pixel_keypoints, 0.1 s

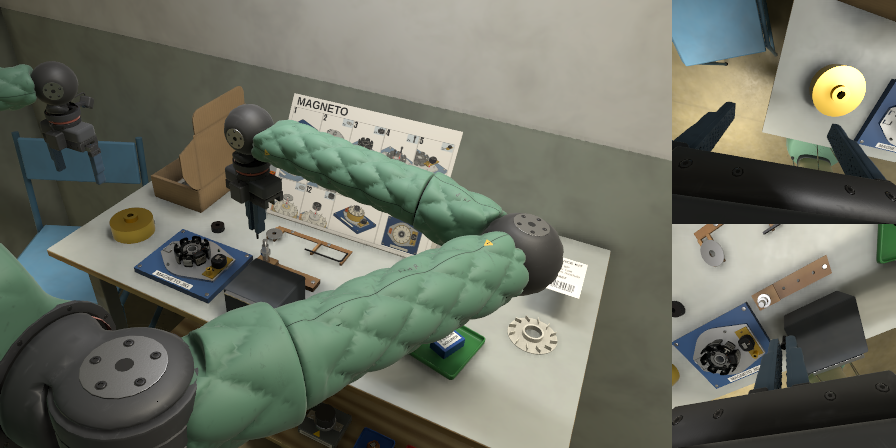R -157 1 1111, -2 81 59, 75 40 -52, 7. L -578 -118 1266, -2 81 59, 90 27 -34, 110. Base. Camera 818, 2 -80 -59

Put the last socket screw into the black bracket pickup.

R407422500408497497416502503 L231348500267431500224410500 B500500500
